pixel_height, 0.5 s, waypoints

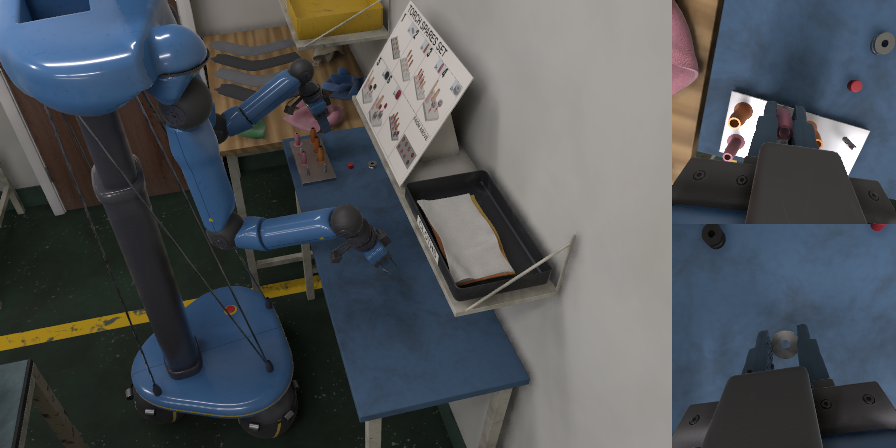R 91 1127 1070, 46 86 20, 40 0 -92, 29. L -79 1094 1664, 26 96 10, 35 0 -94, 18. Base. Camera 1196, -3 68 74, 100 4 0

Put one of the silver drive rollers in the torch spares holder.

R348215080501452500495 L303131095500503500495 B500500500
